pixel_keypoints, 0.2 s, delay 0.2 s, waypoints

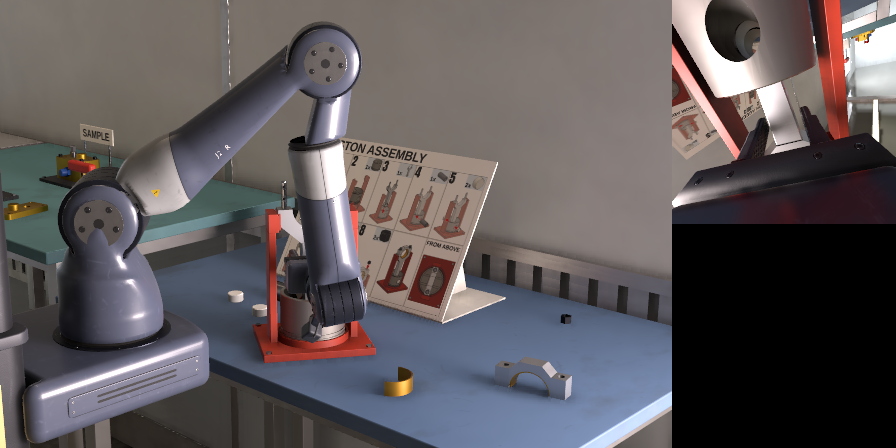R -40 52 1716, -19 -24 95, -98 5 -19, 48. Base. Camera 624, 0 -97 -25

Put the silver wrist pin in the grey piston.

R493582482500547483456551483 B500499500
